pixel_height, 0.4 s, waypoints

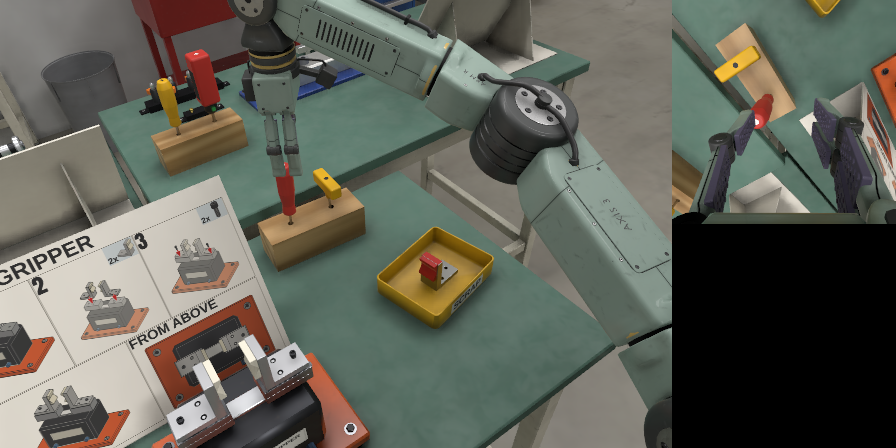R -110 451 672, 0 100 0, -4 0 -100, 60. Base. Camera 697, -5 67 74, 100 8 0

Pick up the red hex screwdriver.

R288152246 B541500500
